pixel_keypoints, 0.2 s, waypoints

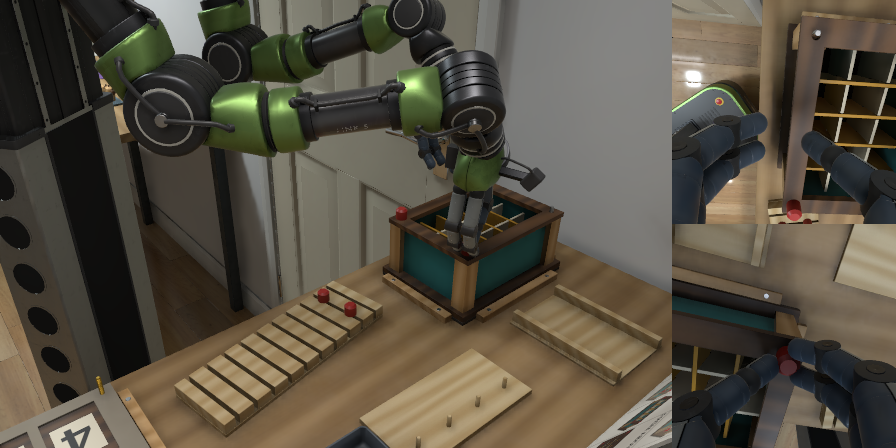R 187 23 844, -2 88 47, -54 38 -75, 6, tips 0 -12 145, 12 12 146, -12 11 147. L 181 -103 997, 5 88 48, 60 35 -72, 26, tips 0 22 145, 12 -21 147, -12 -21 147. Base. Camera 566, -2 -87 -49

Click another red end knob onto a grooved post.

R641414506633527503628536508t500521489i500483492m500481491 L610300500619412498597399502t500500500i500500500m500500500 B500500500
